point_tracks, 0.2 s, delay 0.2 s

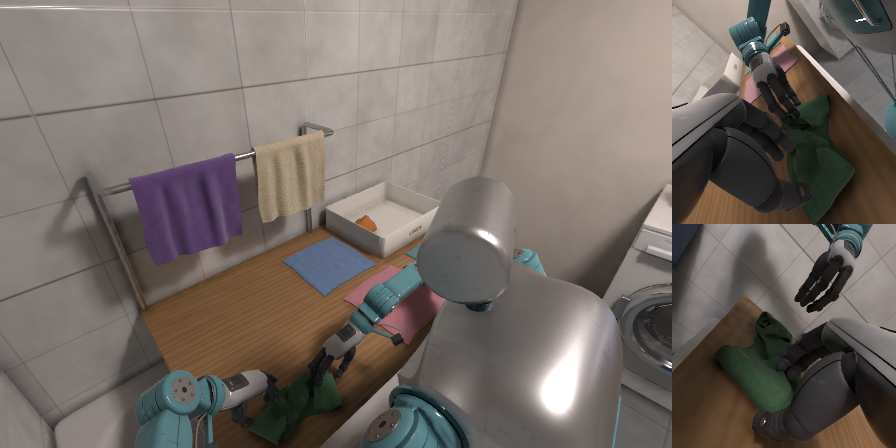R -17 370 810, -30 91 29, -77 -5 -64, 50, tips 15 14 124, 21 79 126, 4 80 125. L -153 375 670, 10 80 60, -65 50 -56, 37, tips 15 -21 125, 21 -73 126, 4 -72 125. Base. Camera 762, -1 -86 -51
0: (343.0, 335.2, 0.775)
1: (338.9, 371.7, 0.833)
2: (316.3, 378.8, 0.788)
3: (0.015, 0.014, 0.124)
4: (0.021, 0.079, 0.126)
5: (0.004, 0.080, 0.125)
10: (243.0, 378.4, 0.599)
11: (247.5, 421.1, 0.654)
12: (269.6, 398.0, 0.686)
13: (0.015, -0.021, 0.125)
14: (0.021, -0.073, 0.126)
15: (0.004, -0.072, 0.125)
base: (0.000, 0.000, 0.000)

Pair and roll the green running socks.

0: (342.6, 336.2, 0.777)
1: (337.1, 373.1, 0.832)
2: (316.8, 379.4, 0.791)
3: (0.015, 0.019, 0.124)
4: (0.021, 0.075, 0.126)
5: (0.004, 0.076, 0.125)
10: (243.1, 378.3, 0.599)
11: (247.6, 421.0, 0.654)
12: (269.7, 397.9, 0.686)
